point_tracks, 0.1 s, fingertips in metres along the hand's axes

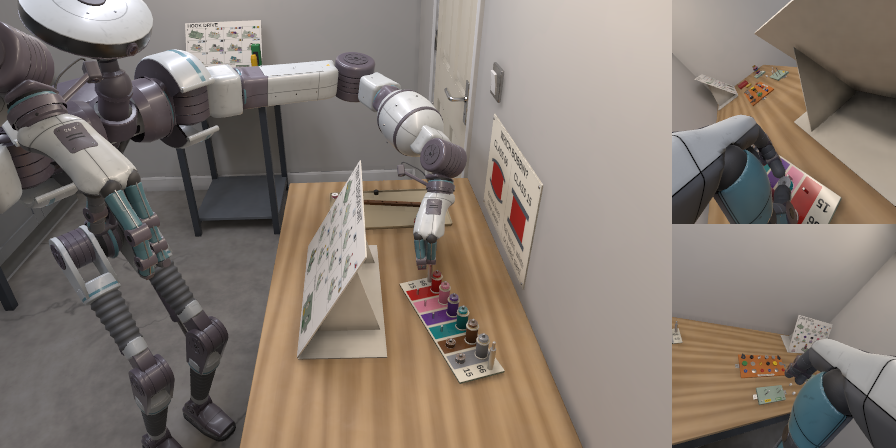R -278 20 693, 5 85 53, 77 31 -56, 119, tips 21 -14 152, 30 130 154, 6 130 155. L 209 93 1253, 2 87 49, 23 -48 85, 3, tips 24 -41 133, 27 -74 135, 8 -55 83. Base. Camera 1643, -4 -85 -53
0: (96.1, 154.8, 0.629)
1: (95.2, 222.1, 0.732)
2: (153.1, 256.8, 0.654)
3 thumb: (0.021, -0.014, 0.152)
4 index: (0.030, 0.130, 0.154)
5 middle: (0.006, 0.130, 0.155)
10: (426.5, 217.8, 1.194)
11: (423.8, 259.7, 1.263)
12: (422.9, 265.0, 1.243)
13 thumb: (0.024, -0.041, 0.133)
14 index: (0.027, -0.074, 0.135)
15 middle: (0.008, -0.055, 0.083)
base: (0.000, 0.000, 0.000)

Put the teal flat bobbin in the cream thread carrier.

0: (96.2, 155.1, 0.629)
1: (95.2, 222.3, 0.732)
2: (153.2, 257.0, 0.654)
10: (432.6, 230.3, 1.156)
11: (429.8, 273.2, 1.222)
12: (429.7, 278.1, 1.205)
13 thumb: (0.025, -0.044, 0.132)
14 index: (0.027, -0.072, 0.134)
